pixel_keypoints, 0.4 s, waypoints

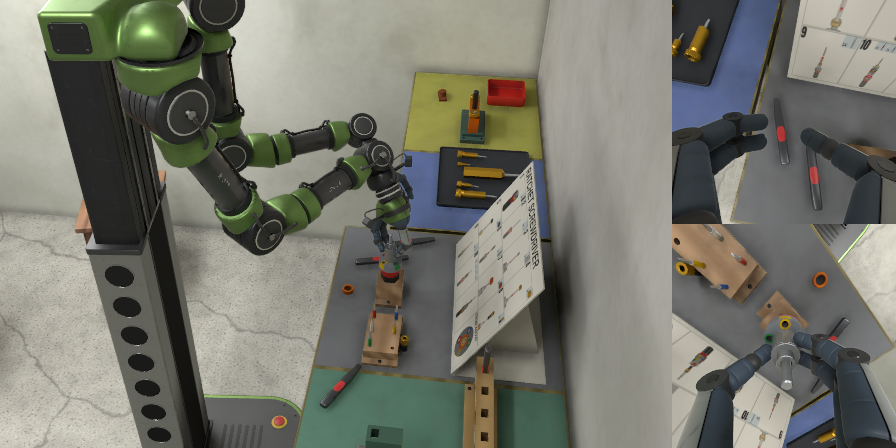R 133 58 1887, 1 78 63, -67 -46 58, 21, tips 0 -20 145, 12 18 146, -12 18 146. L 190 -48 2050, 59 65 48, -4 62 -78, 32, tips 0 25 130, 12 -24 131, -12 -24 131. Base. Camera 2223, -2 -78 -62

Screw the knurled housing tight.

R556475500556540500553530498t500512496i500490497m500490497 L546425500572481498571461501t500499500i500500500m500500500 B500500500
